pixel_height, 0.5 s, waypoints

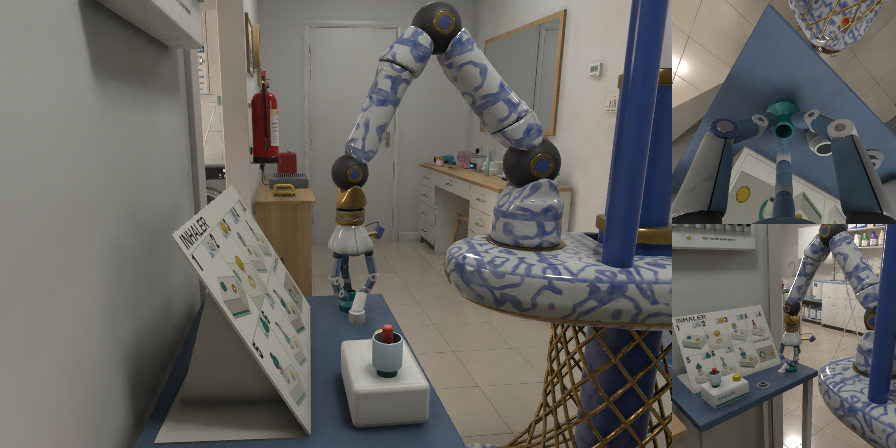R 29 354 939, 1 100 0, 26 -1 -96, 20, tips 0 -18 146, 16 9 145, -16 9 145. Base. Camera 390, 0 21 98, 100 0 0

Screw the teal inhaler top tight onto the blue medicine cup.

R347288046500500499485t500505498i493496497m508496497
